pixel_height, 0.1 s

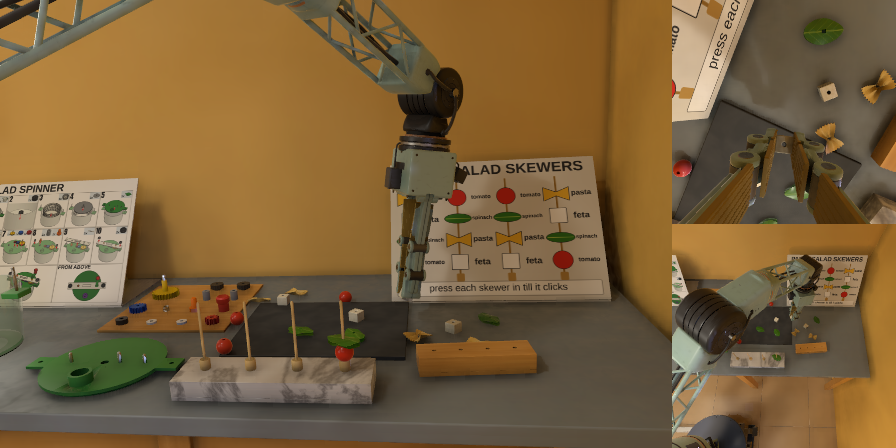R 112 325 969, -15 99 -7, 17 -4 -98, 20. Base. Camera 404, -1 21 98, 100 6 0

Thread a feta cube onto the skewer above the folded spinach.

R398277103498498491480 B500500500
